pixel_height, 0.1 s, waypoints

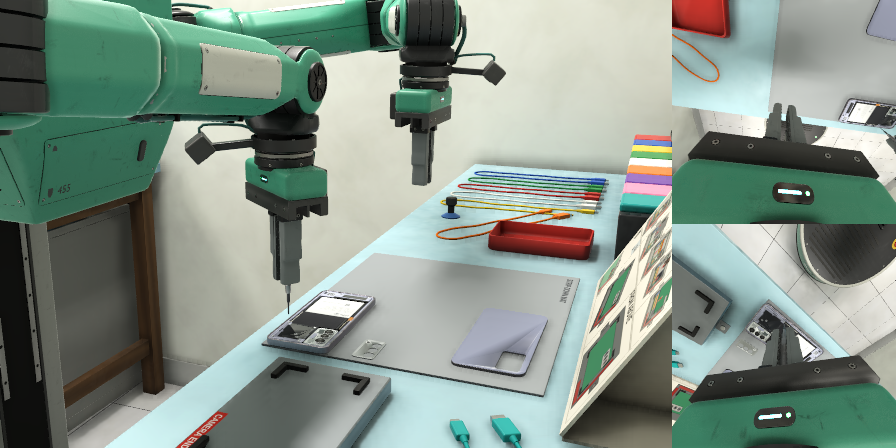R -55 266 785, 0 100 0, -50 0 87, 8. L 120 206 1019, 0 100 0, -40 0 -92, 8. Base. Camera 337, 0 26 97, 100 0 0

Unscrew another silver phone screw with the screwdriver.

R285278061500499500492 L421175131499500500501 B500500500
